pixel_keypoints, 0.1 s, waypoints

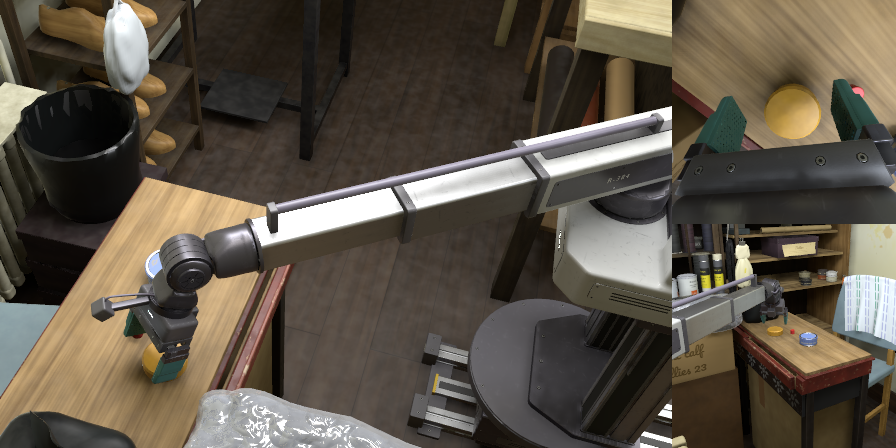R -289 198 1140, -40 77 49, -58 -63 52, 90. Base. Camera 1796, 6 -67 -74

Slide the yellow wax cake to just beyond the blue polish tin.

R341627527 B500500500
